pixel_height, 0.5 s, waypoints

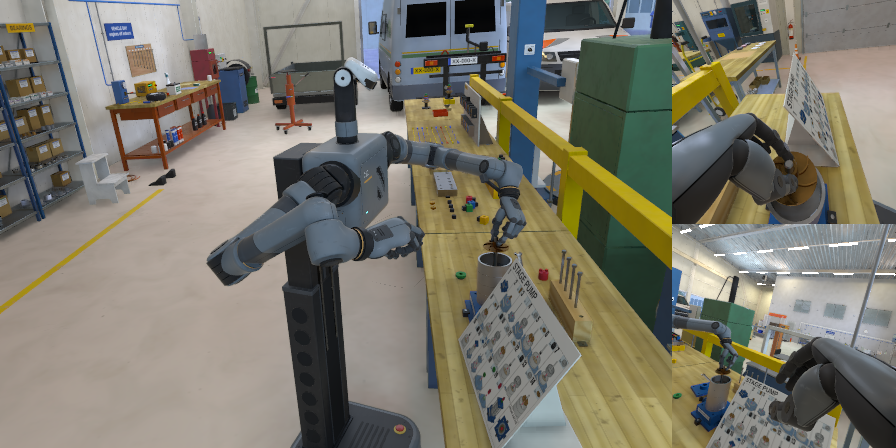R 110 460 958, 37 74 56, 84 -52 14, 24, tips 17 26 124, 25 67 125, 6 67 125, -13 40 66. L 456 661 1393, -43 89 -11, -38 -7 92, 7, tips 17 -30 123, 25 -62 125, 6 -45 63, -14 -43 56. Base. Camera 933, -3 38 92, 100 7 0

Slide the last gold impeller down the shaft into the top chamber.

R402247473500500500501t499500500i500501500m500501500r500500500 L496257208501500499493t502492498i499508497m500500500r500500500 B500500500
